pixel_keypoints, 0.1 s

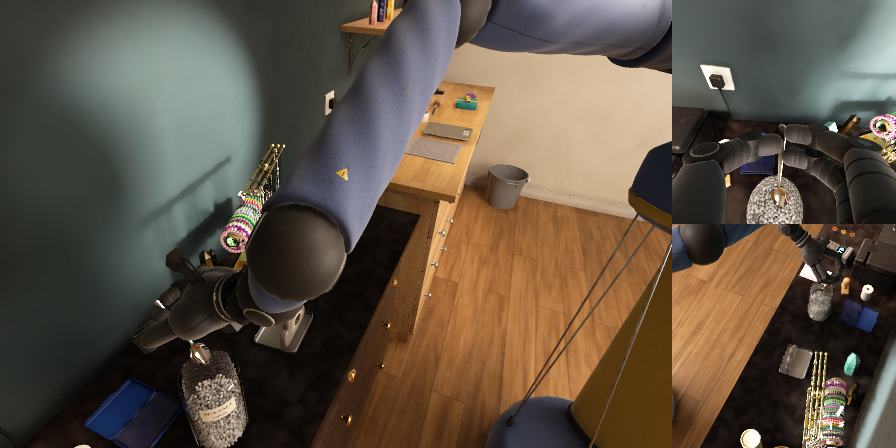R -263 133 599, -73 23 64, 45 -54 71, 0, tips 0 -13 159, 15 9 159, -15 9 159. Camera 1540, 3 -83 -56

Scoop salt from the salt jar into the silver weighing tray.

R370620502323638498334622504t500503498i500499500m500498499
